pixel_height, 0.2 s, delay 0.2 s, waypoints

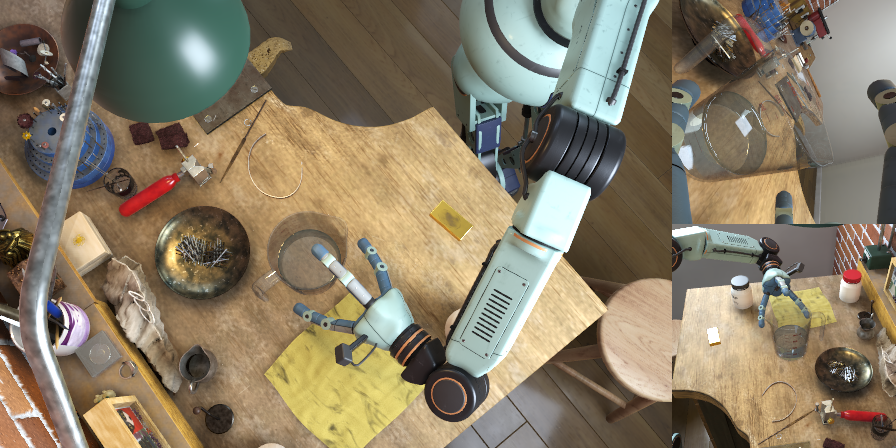R -10 935 154, -70 20 69, 53 -50 69, 142, tips 0 -82 147, 71 41 147, -71 41 147. Camera 1060, 0 97 23, 100 0 0

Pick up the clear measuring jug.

R312259099500508500481t500512504i484491505m516491505
